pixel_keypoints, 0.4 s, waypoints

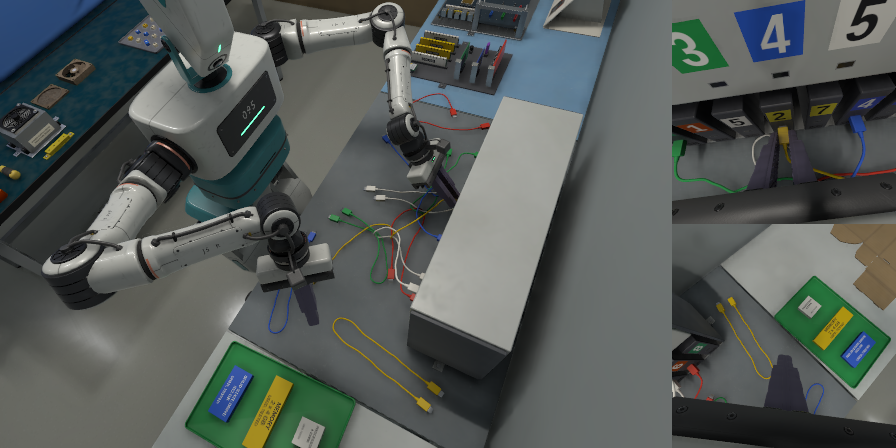R -46 185 783, 18 77 62, -98 20 3, 0. L 317 -66 1059, 62 61 50, -46 79 -40, 16. Base. Camera 968, -13 -51 -85

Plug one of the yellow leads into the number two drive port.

R464577500484636500471640500 L600421498623470496625461490 B500500500
